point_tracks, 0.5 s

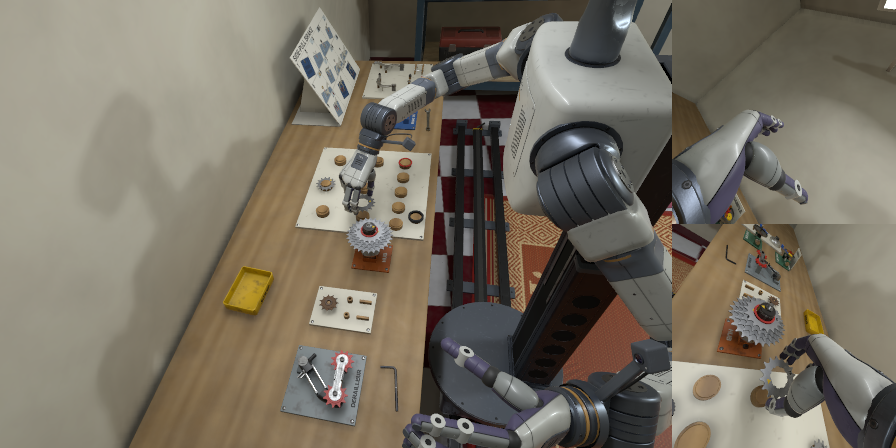R 70 -63 1126, 7 68 73, -60 61 -52, 63, tips 15 7 125, 23 86 126, 6 85 126, -10 41 61, -22 40 55. L 107 167 434, -87 -40 29, 45 -42 79, 96, tips 15 12 123, 21 -106 124, 4 -106 125, -13 -107 122, -28 -104 102. Base. Camera 890, -9 -67 -74
0: (359.6, 165.5, 1.038)
1: (369.1, 191.2, 1.147)
2: (351.8, 209.1, 1.104)
3: (0.015, 0.007, 0.125)
4: (0.023, 0.086, 0.126)
5: (0.006, 0.085, 0.126)
6: (-0.010, 0.041, 0.061)
7: (-0.022, 0.040, 0.055)
10: (554.0, 446.1, 0.399)
11: (450.0, 346.4, 0.479)
12: (421.1, 427.1, 0.388)
13: (0.015, 0.012, 0.123)
14: (0.021, -0.106, 0.124)
15: (0.004, -0.106, 0.125)
16: (-0.013, -0.107, 0.122)
17: (-0.028, -0.104, 0.102)
base: (0.000, 0.000, 0.000)

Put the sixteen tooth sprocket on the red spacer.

0: (361.1, 158.2, 0.987)
1: (372.1, 189.5, 1.087)
2: (350.8, 200.5, 1.063)
3: (0.015, 0.011, 0.125)
4: (0.023, 0.083, 0.126)
5: (0.006, 0.084, 0.125)
6: (-0.010, 0.041, 0.060)
7: (-0.021, 0.040, 0.055)
10: (554.0, 446.3, 0.399)
11: (449.9, 346.5, 0.479)
12: (421.0, 427.2, 0.388)
